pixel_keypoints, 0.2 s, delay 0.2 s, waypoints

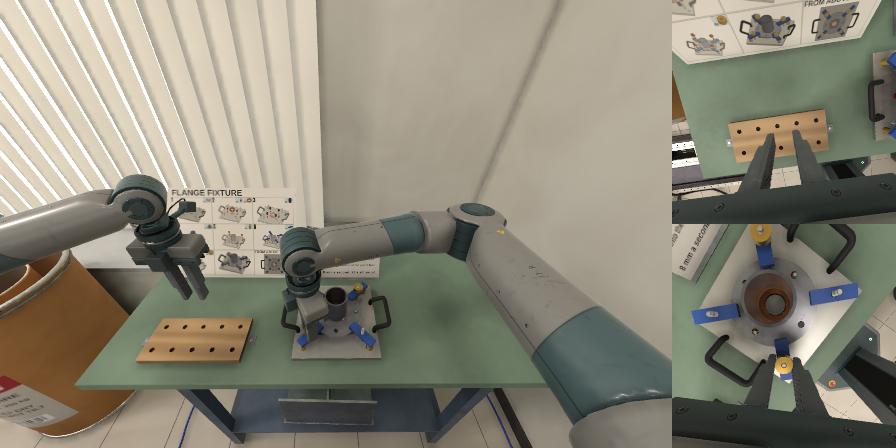R -65 260 552, -1 81 58, 46 52 -72, 26. L -340 167 541, 0 81 58, 100 0 0, 29. Base. Head 0 35. Camera 747, 0 -81 -58

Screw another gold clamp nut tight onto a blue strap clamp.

R469611502477647494468664510 L339547500 B500500500
